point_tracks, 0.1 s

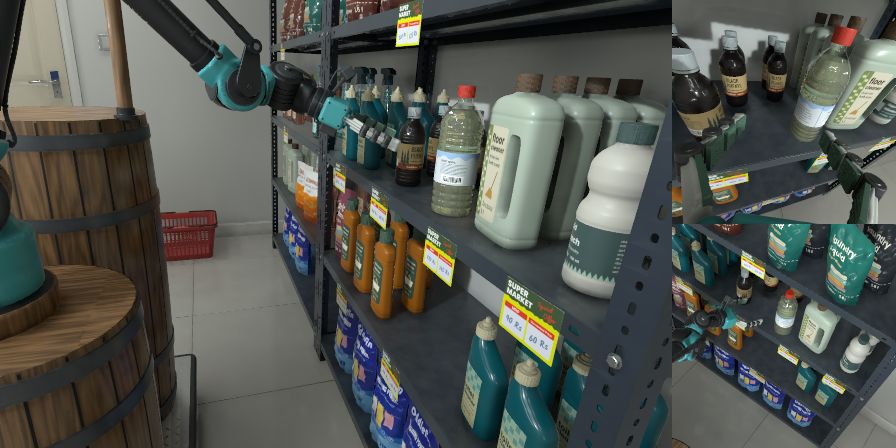R 122 -177 881, 91 41 11, -6 38 -92, 104. Camera 1130, 4 -94 -34
0: (341.2, 114.1, 0.868)
1: (390.9, 133.5, 0.938)
2: (395.0, 144.8, 0.823)

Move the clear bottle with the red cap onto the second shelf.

0: (348.6, 103.6, 0.839)
1: (398.8, 130.8, 0.905)
2: (398.9, 141.0, 0.790)
